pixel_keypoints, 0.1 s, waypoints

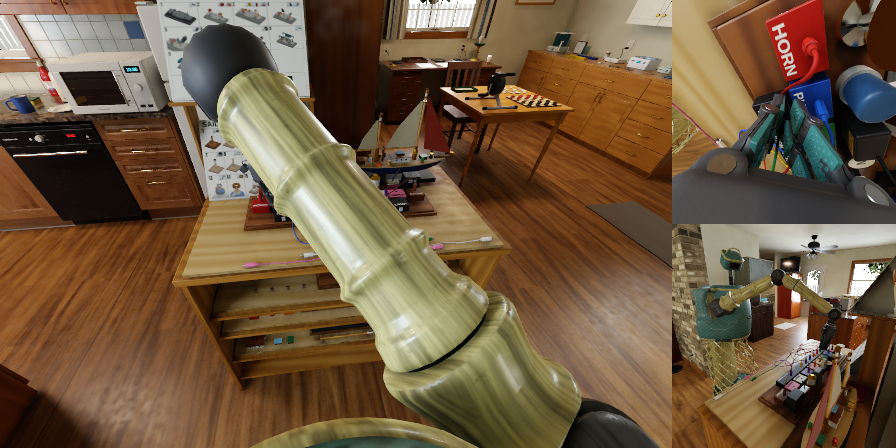R -201 -82 932, 22 81 54, 46 -57 68, 11. Base. Head -29 39. Camera 619, 0 -77 -64

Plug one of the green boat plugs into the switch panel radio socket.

R428413499437467495444457502 B500500500 E499497
